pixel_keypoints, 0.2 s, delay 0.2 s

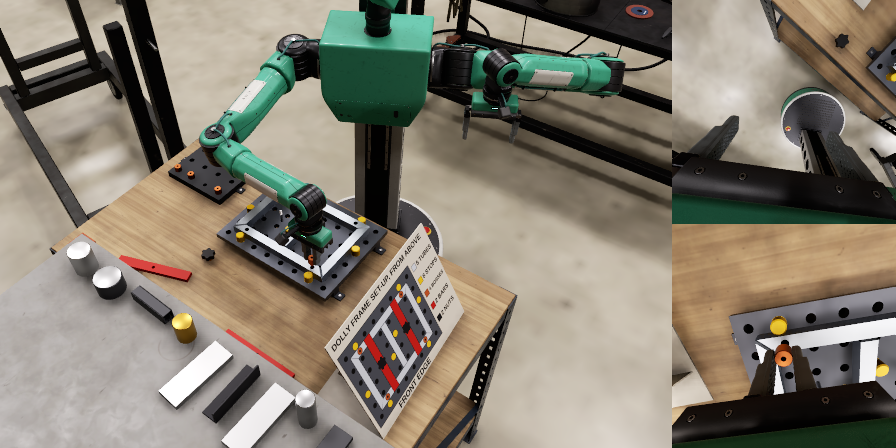R -64 90 1694, 3 68 73, -80 -42 42, 21. L 401 -232 1668, 2 68 73, -99 -10 13, 110. Base. Camera 1411, -3 -68 -74

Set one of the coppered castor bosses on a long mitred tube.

R472503500477550503471546498 L658311500625364500675370500 B500500500
